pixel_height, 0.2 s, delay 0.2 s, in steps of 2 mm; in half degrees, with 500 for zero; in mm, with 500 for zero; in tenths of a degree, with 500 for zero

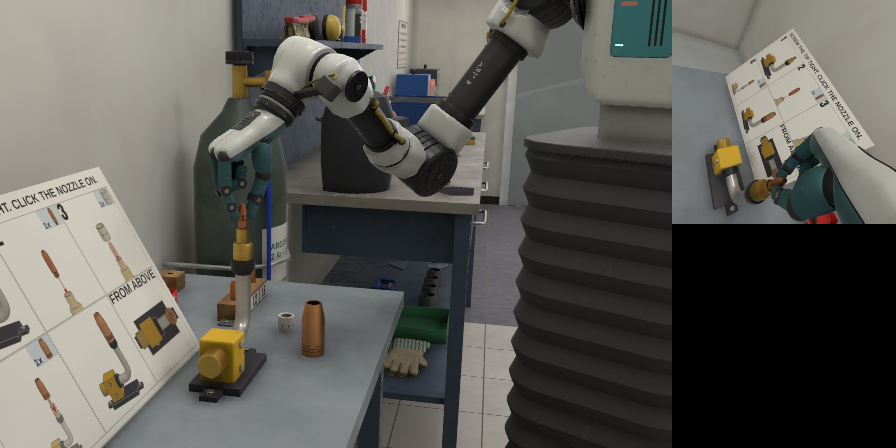R -125 218 1010, 0 100 -1, -86 0 -51, 0, tips 14 36 124, 16 57 125, 6 44 65, -10 41 57, -21 40 52. Base. Camera 1256, 0 23 97, 100 -2 0

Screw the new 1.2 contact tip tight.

R241210519501597500500t504514495i502487495m500501498r499501499l500501499 B500500500
